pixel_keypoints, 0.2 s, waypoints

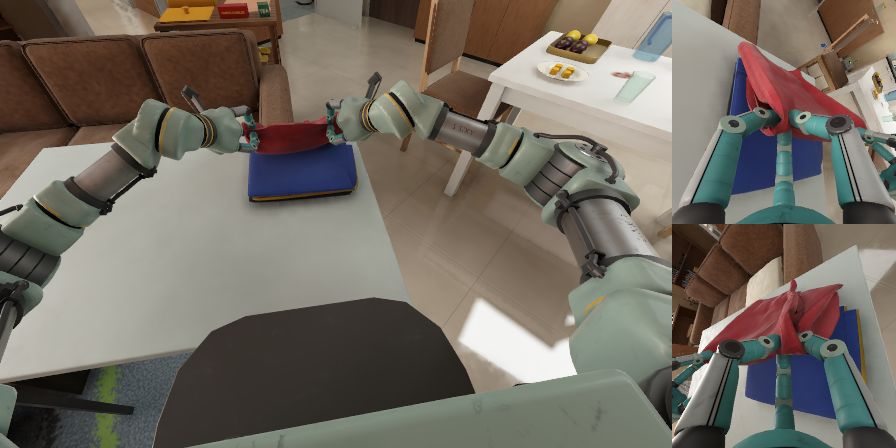R -8 -246 667, -52 -21 83, 50 71 49, 4, tips 0 -11 145, 10 4 145, -8 4 144. L -206 -221 648, 29 -31 91, 40 -83 -40, 6, tips 0 12 144, 10 -5 143, -8 -4 143. Base. Head -9 52. Camera 531, 0 -62 -79

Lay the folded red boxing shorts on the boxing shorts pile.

R525360505495364509498373503t500511494i485492490m514492491 L382380505416374509414385504t500491495i488507492m511506493 B500500500
